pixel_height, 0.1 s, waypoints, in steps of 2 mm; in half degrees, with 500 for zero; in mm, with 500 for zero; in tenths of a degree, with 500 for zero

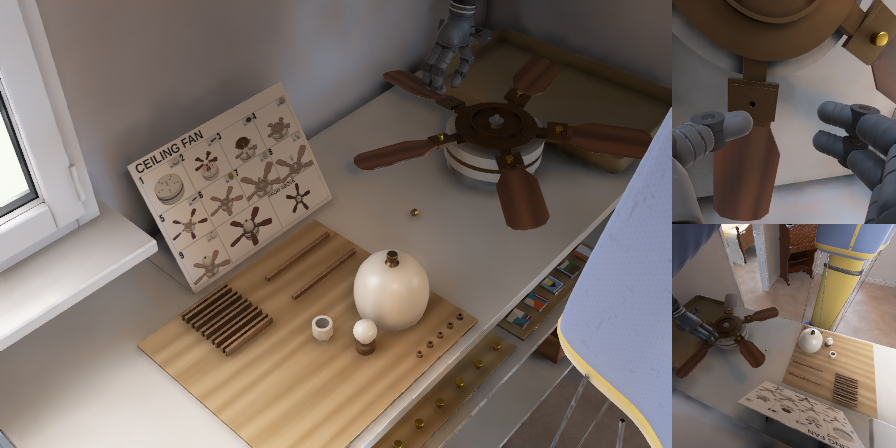R 238 1026 1653, -16 97 -19, -65 -25 -72, 56, tips 0 -40 165, 15 39 166, -15 39 166. Base. Camera 1996, -2 66 75, 100 3 0

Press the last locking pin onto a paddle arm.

R445081491500500500485t500510494i500490494m500490494
